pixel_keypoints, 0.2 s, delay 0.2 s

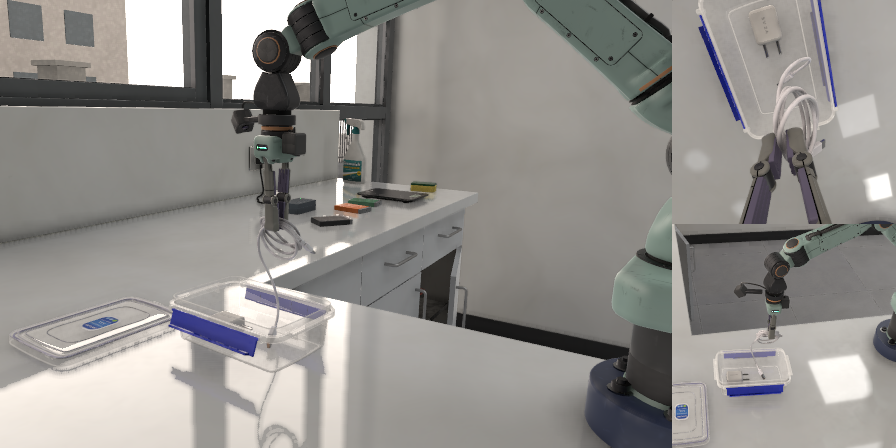R -75 -9 716, -2 98 21, 57 -16 80, 5. Camera 326, 3 -98 -21

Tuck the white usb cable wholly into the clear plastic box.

R433448525428585528438580521
